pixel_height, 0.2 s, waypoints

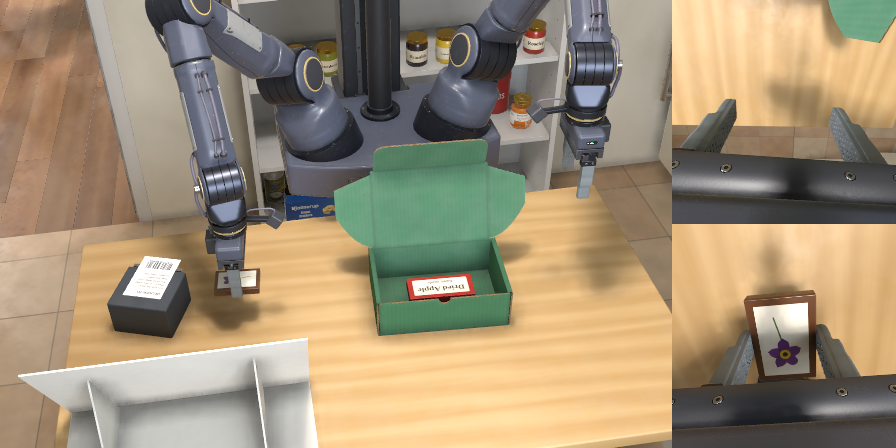R -243 1126 1254, 0 100 0, 4 0 -100, 57. L 381 957 1310, 0 100 0, -6 0 100, 88. Base. Camera 1218, -3 62 78, 100 5 0

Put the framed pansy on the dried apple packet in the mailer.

R266272103500499500486 L575174260500500500500 B500500500
